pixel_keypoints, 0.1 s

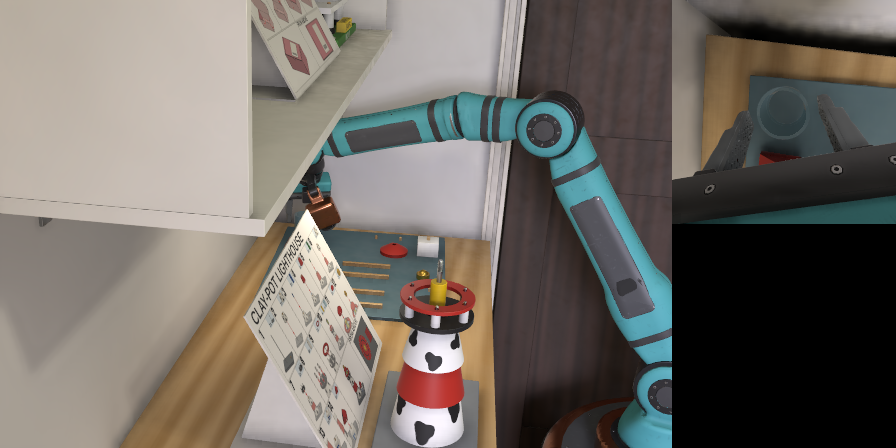R -78 -21 2051, -9 75 66, 98 -4 18, 64. Camera 1557, 3 -93 -37

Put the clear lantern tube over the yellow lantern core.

R471430500452487501482485500
